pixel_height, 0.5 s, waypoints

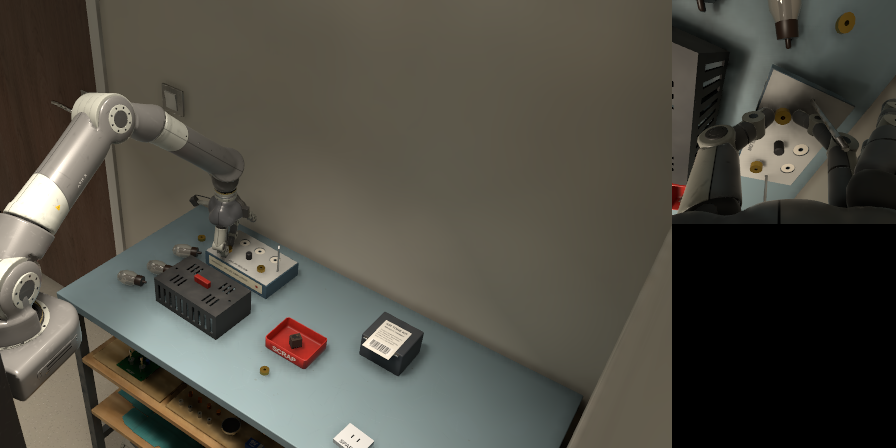R -197 1195 1528, 2 100 6, 26 -7 96, 24, tips 0 -25 176, 30 124 158, 0 22 178, -30 124 158. Base. Camera 1272, 5 58 81, 100 -9 0

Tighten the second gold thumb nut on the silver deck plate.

R227244077500500500480t500509497i500490507m500486495r500490507 B500500500
